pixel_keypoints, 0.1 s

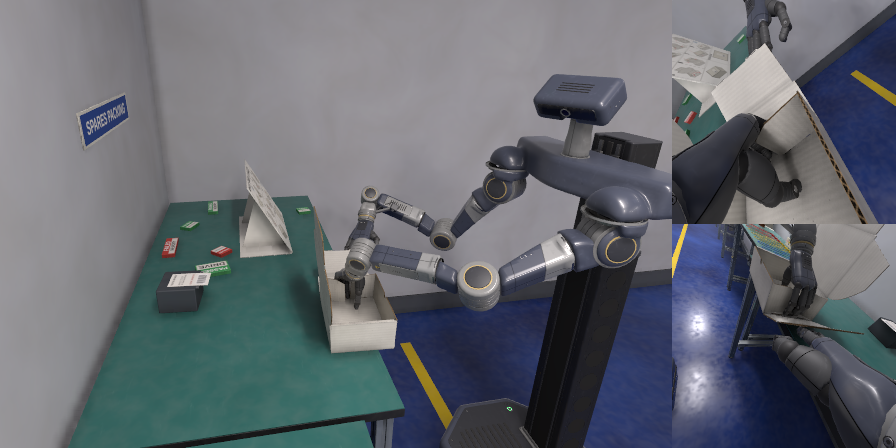R 112 127 1566, 12 98 17, -45 21 -87, 50, tips 49 85 79, 27 144 96, 4 155 99, -17 145 98, -39 124 85. L 54 227 1343, -2 93 38, 22 37 -90, 44, tips 15 -17 125, 21 -76 126, 4 -77 125, -13 -77 122, -28 -78 109. Base. Camera 1552, 1 -93 -38

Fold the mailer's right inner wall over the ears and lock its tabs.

R519498488524543491519551495t503502496i502504493m500499502r500499500l500501499 L518562503519622505514608499t499496500i501497500m500500500r500500500l500499500 B500500500
